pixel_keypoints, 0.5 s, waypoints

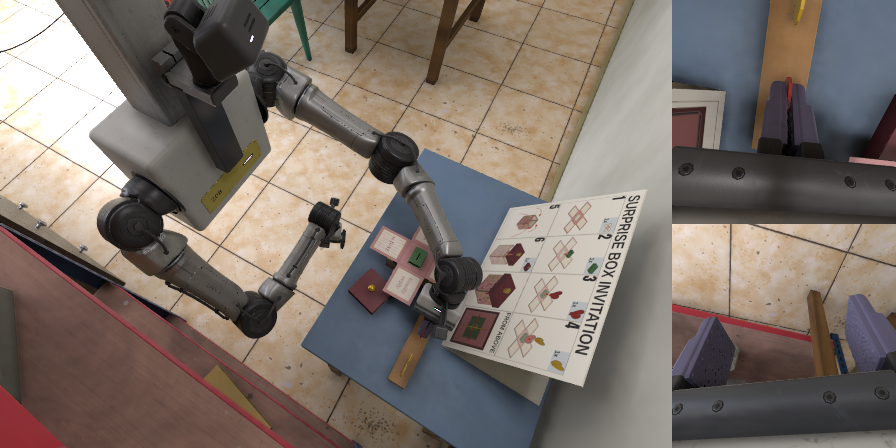R -31 55 1191, 1 43 90, 100 8 -5, 94. L 210 245 851, -27 81 53, -85 -45 26, 2. Base. Camera 1687, -4 -45 -89

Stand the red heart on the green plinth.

R488501500 L611582469586636470592641472
